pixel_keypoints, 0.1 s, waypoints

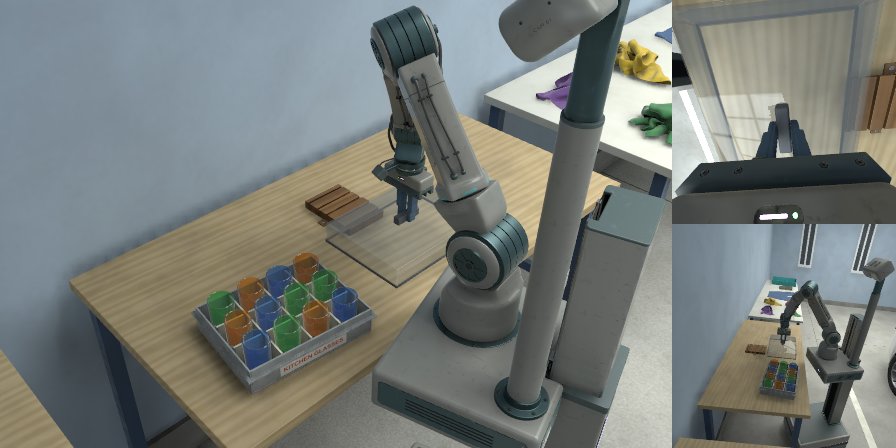R 163 -25 1653, 1 81 59, -68 -43 60, 18. Base. Camera 1076, -1 -81 -59

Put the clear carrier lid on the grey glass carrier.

R567381471569452476562447470 B500500500
